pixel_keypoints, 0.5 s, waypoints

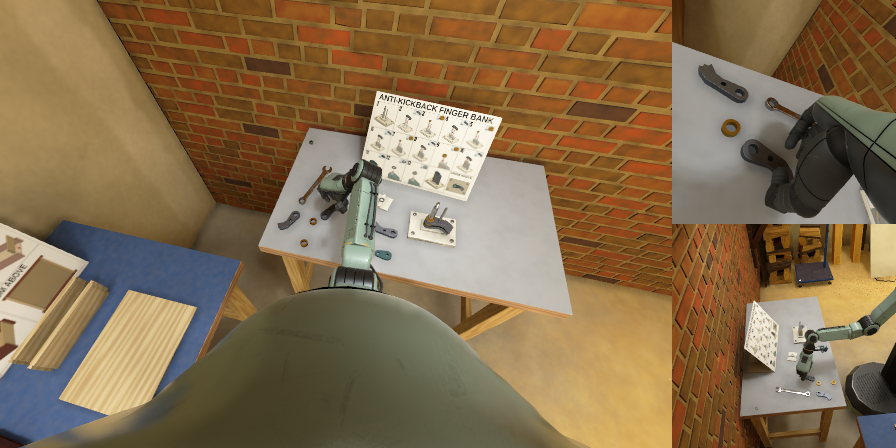R -9 -68 1033, 3 56 83, -70 -58 41, 18, tips 23 30 128, 23 82 130, 8 52 89, -13 48 80. Base. Camera 1709, 0 -53 -85

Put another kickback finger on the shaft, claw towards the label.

R493447531498483529491474528t500500500i500500500m500500500r500500500 B500500500
